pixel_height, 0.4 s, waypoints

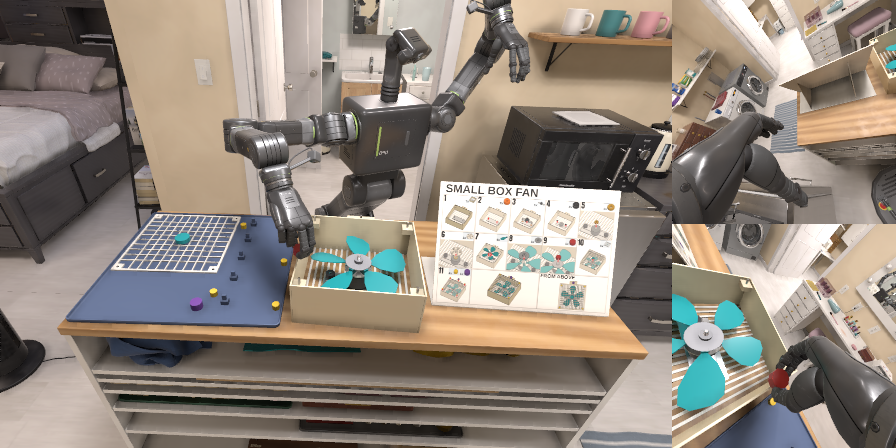R -68 483 641, -1 100 0, 53 0 -85, 23, tips 15 27 124, 24 66 126, 6 64 125, -10 43 56, -22 42 51. L 505 198 1160, 0 100 0, -39 0 92, 96, tips 15 12 123, 21 -106 124, 4 -106 125, -13 -107 122, -28 -104 102. Base. Camera 640, 2 55 84, 100 -3 0

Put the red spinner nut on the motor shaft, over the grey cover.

R321242157500430499486t501514497i499492498m500496498r500500500l501498501 L499073442500500500500 B500500500
